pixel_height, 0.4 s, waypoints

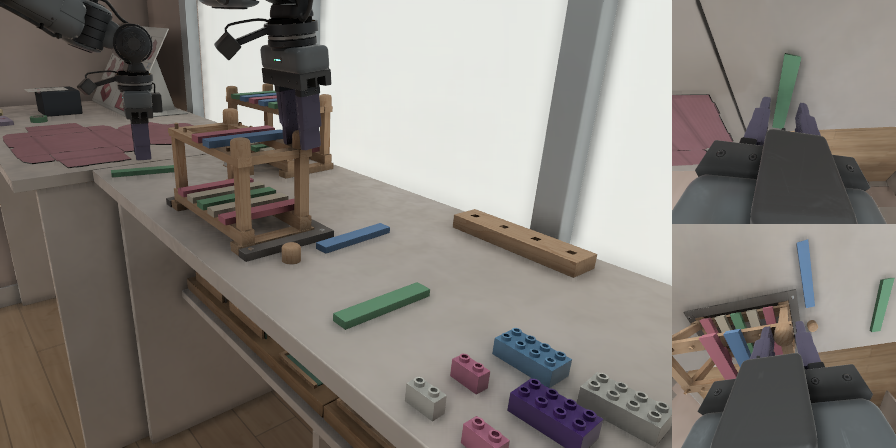R -45 157 733, 8 99 7, 61 0 -79, 33. L -388 261 1051, 0 100 0, 39 0 -92, 38. Base. Camera 308, 1 36 93, 100 -2 0

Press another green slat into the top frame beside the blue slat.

R305091215499500500499 L141150047 B500500500
